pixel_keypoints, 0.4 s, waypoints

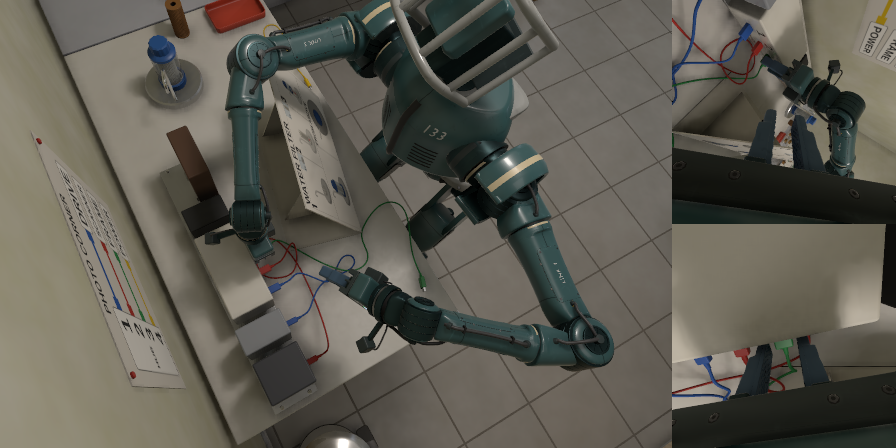R -185 56 1101, -8 34 94, -49 -83 27, 29. L -12 100 917, -73 -29 62, -47 -43 -77, 19. Base. Camera 1134, 7 -34 -94

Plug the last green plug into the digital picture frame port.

R406491438424533444413502448 L548612505495575512508587514 B500500500
